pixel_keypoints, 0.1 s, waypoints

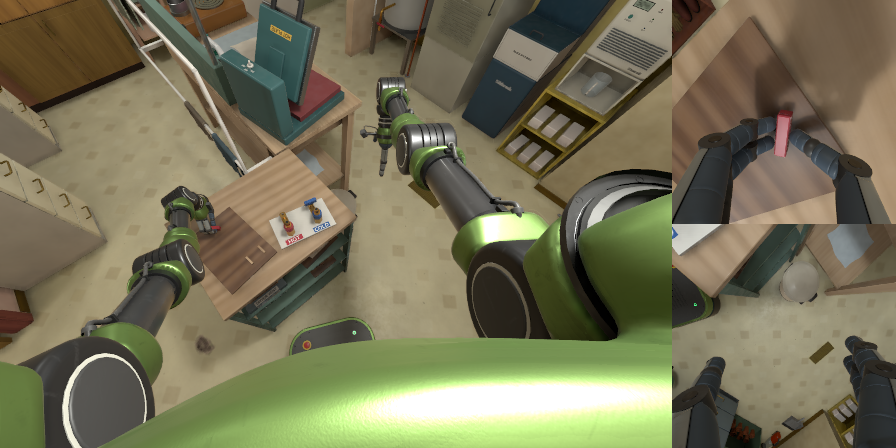R 164 -256 961, -1 35 94, -3 -94 34, 126, tips 0 -75 146, 12 74 147, -12 74 147. L -491 11 1025, 2 61 79, -10 -78 61, 15, tips 0 15 144, 12 -17 146, -12 -17 146. Base. Camera 956, 0 -44 -90

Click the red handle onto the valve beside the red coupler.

R549364501 L363473500377496504375510497t500505502i500498500m500498500 B500500500
